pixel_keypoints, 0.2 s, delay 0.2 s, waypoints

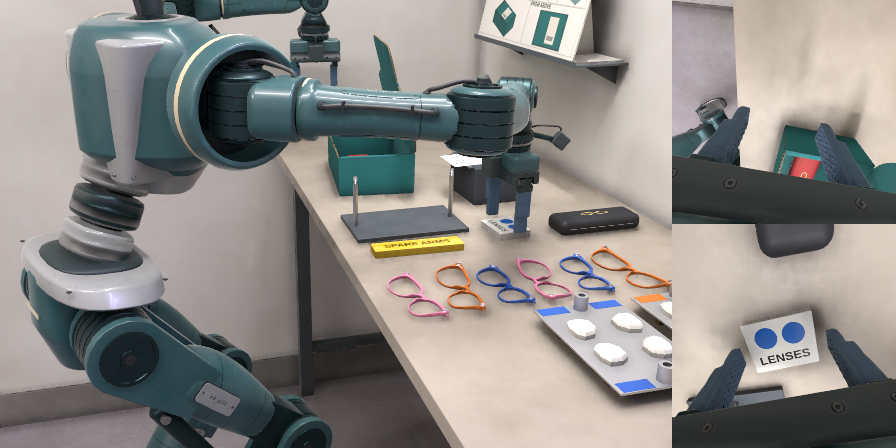R 293 -13 1285, 1 94 35, 30 33 -89, 84. L -46 -301 1714, 2 93 36, 100 -5 8, 69. Base. Camera 484, -1 -93 -36

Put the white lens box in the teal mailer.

R673400504655486500681513509 L478224500 B500499500
